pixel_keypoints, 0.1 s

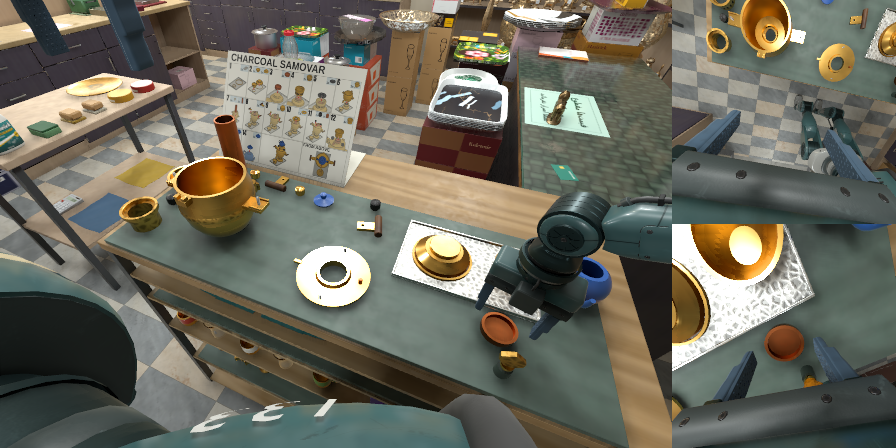R 282 151 504, 1 72 69, 79 42 -45, 76. L -237 -172 298, 0 72 70, 92 27 -28, 110. Base. Head 23 44. Camera 520, 0 -72 -70

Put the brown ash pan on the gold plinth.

R694584536 L164072501 B500500500
